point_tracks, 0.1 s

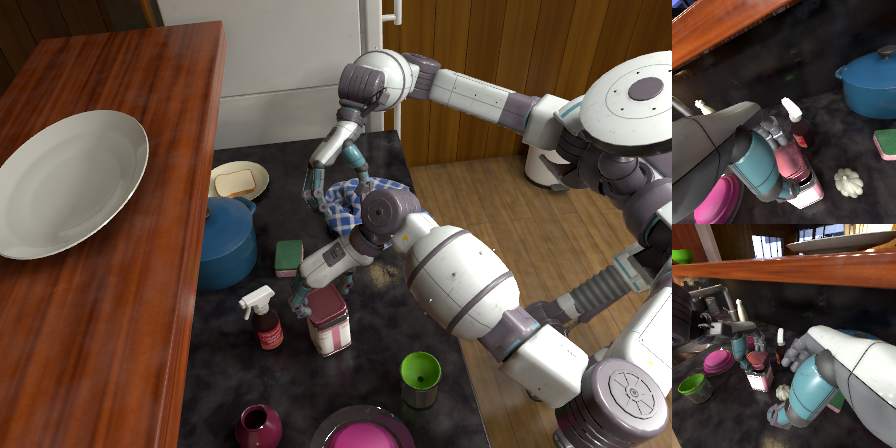R 20 -46 1155, 29 94 18, -91 33 -25, 74, tips 21 11 153, 30 105 154, 6 105 154. L -26 143 1090, -4 64 77, 89 -32 31, 65, tips 21 -14 153, 30 -98 155, 6 -101 155. Camera 1008, -7 -72 -69
0: (328.0, 146.7, 1.134)
1: (364.6, 194.3, 1.167)
2: (324.3, 208.7, 1.144)
3: (0.021, 0.011, 0.153)
4: (0.030, 0.105, 0.154)
5: (0.006, 0.105, 0.154)
10: (323.2, 259.2, 0.997)
11: (341.1, 286.8, 1.103)
12: (302.6, 302.3, 1.076)
13: (0.021, -0.014, 0.153)
14: (0.030, -0.098, 0.155)
15: (0.006, -0.101, 0.155)

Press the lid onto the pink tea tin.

0: (328.4, 147.1, 1.134)
1: (365.1, 194.7, 1.168)
2: (324.7, 209.1, 1.144)
3: (0.022, 0.010, 0.153)
4: (0.030, 0.106, 0.154)
10: (324.8, 259.2, 1.006)
11: (338.8, 289.4, 1.108)
12: (307.2, 301.7, 1.085)
13: (0.023, -0.051, 0.147)
14: (0.030, -0.073, 0.150)
15: (0.006, -0.086, 0.152)
